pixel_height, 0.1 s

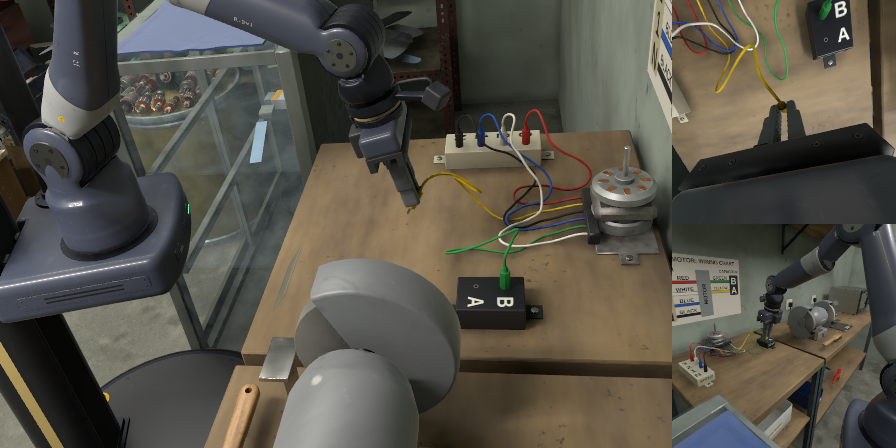R 19 527 797, 22 97 -4, -16 0 -99, 11. Camera 647, -9 57 81, 99 15 0

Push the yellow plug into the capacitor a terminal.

R423202120497501482489
